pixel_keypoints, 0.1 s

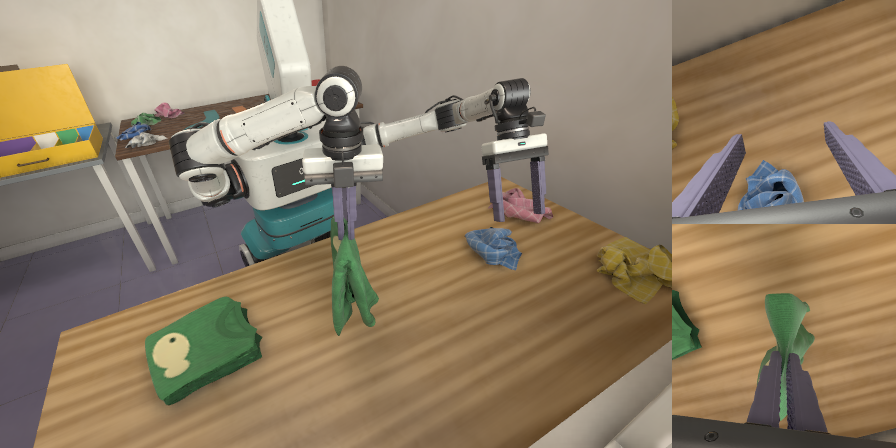R 19 15 632, 6 81 59, 100 -6 -2, 7. L 417 -26 745, 16 98 14, -97 18 -14, 91. Base. Camera 1450, -6 -81 -59

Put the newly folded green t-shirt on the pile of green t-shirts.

R506427500504509500515509500 L677402500659488500702475500 B500500448
